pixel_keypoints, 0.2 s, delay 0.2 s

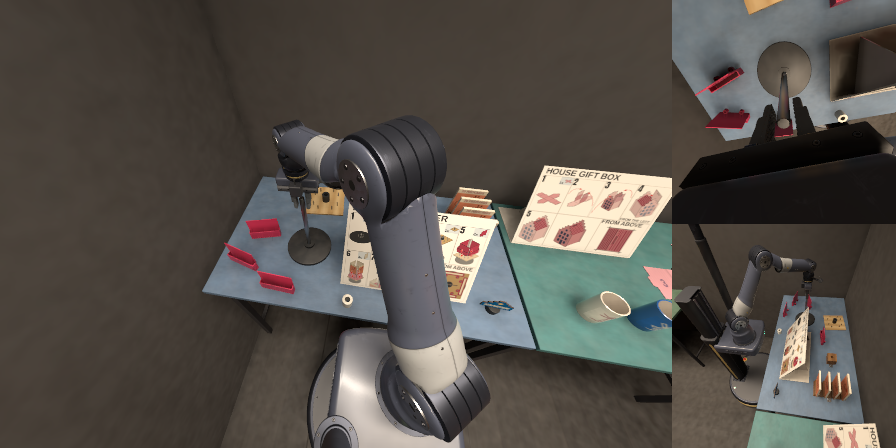R -103 -62 703, 0 59 80, 100 7 -5, 27. Base. Head 10 53. Camera 772, 0 -60 -80

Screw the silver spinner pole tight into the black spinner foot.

R461424499462468498469468500 B500500500
